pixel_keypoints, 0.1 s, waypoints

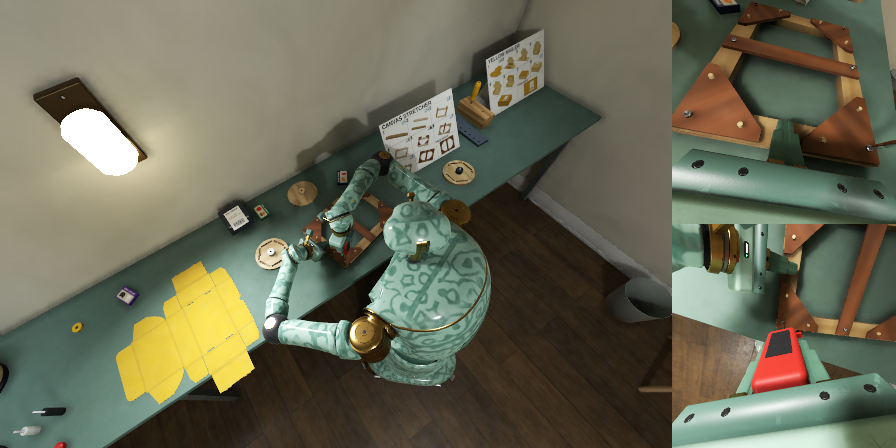R 28 80 1156, 8 50 86, 40 -81 43, 42. L -46 88 1335, 58 -17 80, 72 57 -40, 0. Base. Camera 1999, -9 -51 -86

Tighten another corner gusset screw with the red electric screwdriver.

R504508506504539507508523503 L471538502490531502487527502 B500500500
